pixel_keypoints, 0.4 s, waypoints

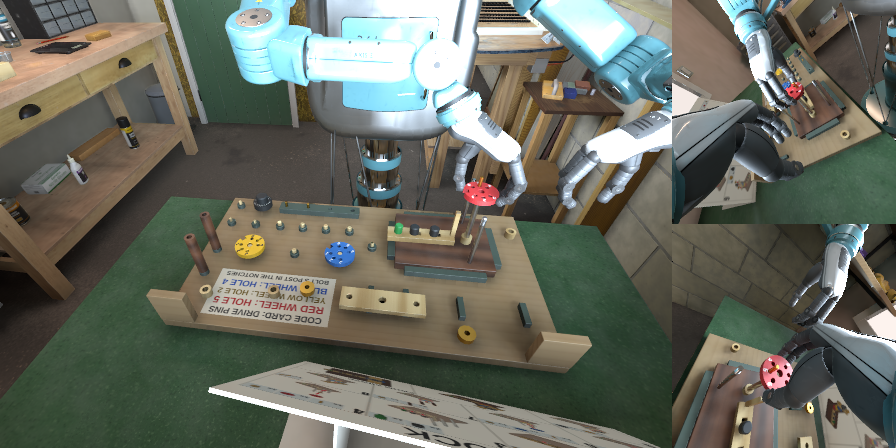R 250 -58 577, 5 75 66, 83 33 -45, 53, tips 15 13 124, 24 80 125, 6 80 125. L 388 -44 520, 3 75 67, 100 -6 3, 42, tips 15 -18 125, 24 -75 126, 6 -75 125. Base. Camera 1306, -3 -75 -66

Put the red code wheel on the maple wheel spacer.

R660355531626448509659462520t501511499i499495500m500496500 L791347500768455500727458500t500500500i500500500m500500500 B500500500
